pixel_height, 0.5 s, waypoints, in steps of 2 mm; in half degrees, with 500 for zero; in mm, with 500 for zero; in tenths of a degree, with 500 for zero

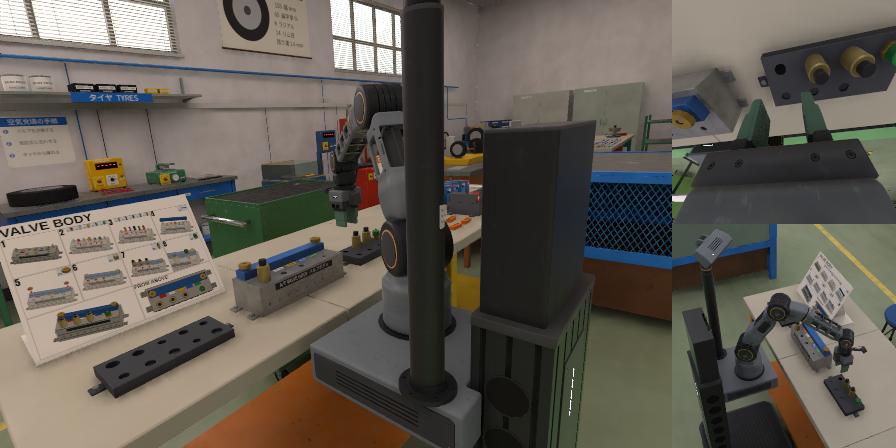R 14 284 1160, -1 100 0, 67 0 75, 41. Base. Camera 1262, -2 24 97, 100 7 0

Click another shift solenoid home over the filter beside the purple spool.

R355232463501500499500
